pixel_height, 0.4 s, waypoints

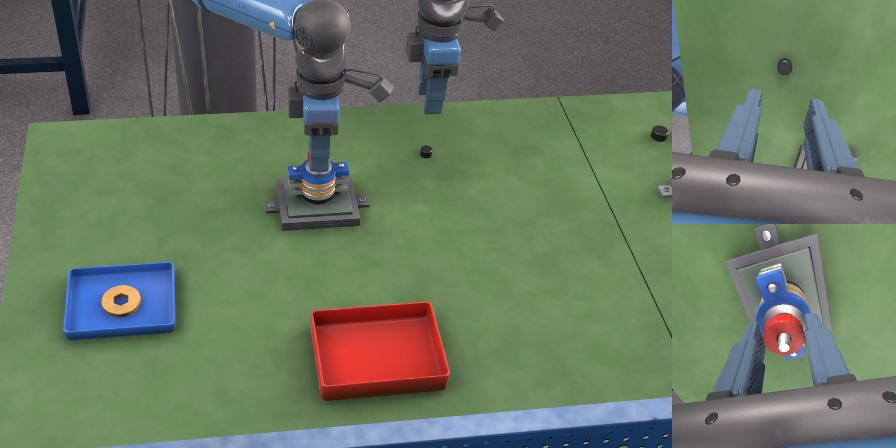R 9 950 1121, 0 100 0, 5 0 -100, 38. L 186 937 1252, 0 100 0, 12 0 -99, 40. Base. Camera 1059, 3 70 71, 100 -4 0

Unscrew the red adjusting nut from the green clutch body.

R318153108500498500462 L430096122 B500500500
